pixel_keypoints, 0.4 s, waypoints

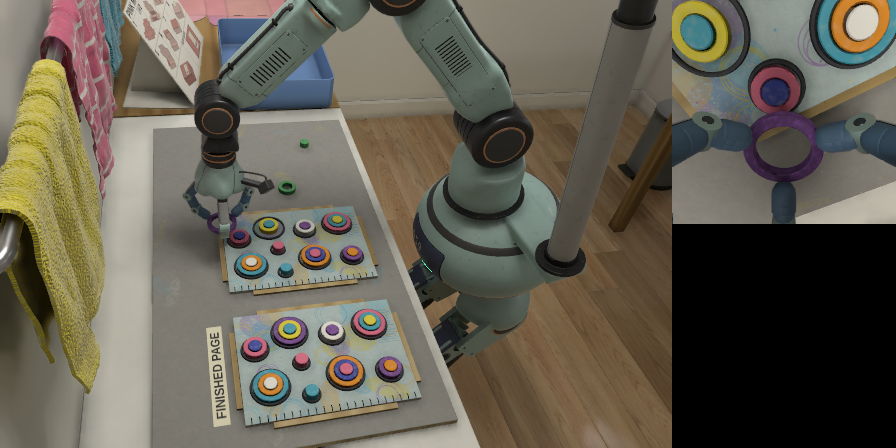R -221 -5 1115, -10 73 67, -71 42 -56, 48, tips 0 -32 135, 27 16 134, -27 16 134. Base. Camera 839, 9 -73 -68

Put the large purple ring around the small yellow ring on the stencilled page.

R428416530440481522416494535t500504499i495497498m504498498 B500500500
